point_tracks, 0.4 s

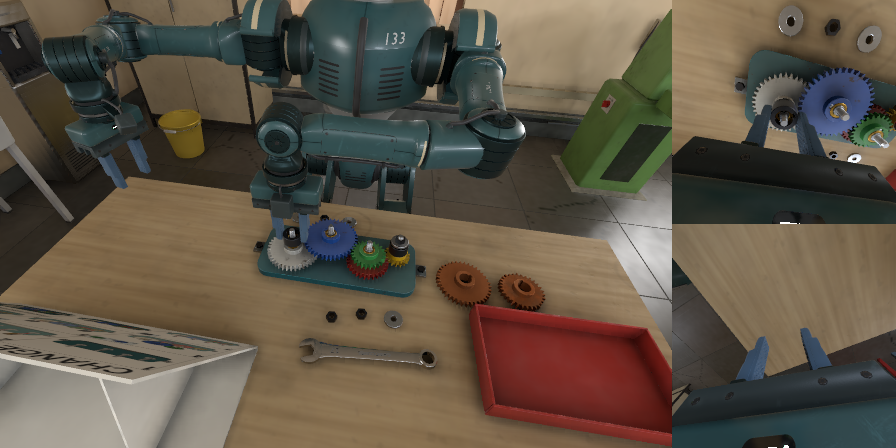R -398 -98 635, -3 71 70, -40 63 -66, 46. L -81 17 606, -2 72 69, 99 12 -10, 35. Base. Camera 502, 3 -72 -69
0: (102.0, 114.5, 0.551)
1: (144.4, 164.2, 0.657)
2: (116.8, 182.1, 0.613)
10: (285.6, 179.6, 0.522)
11: (305.7, 233.8, 0.603)
12: (277.0, 230.2, 0.608)
base: (0.000, 0.000, 0.000)

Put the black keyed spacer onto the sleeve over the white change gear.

0: (101.9, 114.3, 0.551)
1: (144.4, 163.9, 0.657)
2: (116.8, 181.9, 0.613)
10: (286.3, 183.8, 0.530)
11: (303.4, 236.4, 0.611)
12: (280.0, 233.4, 0.615)
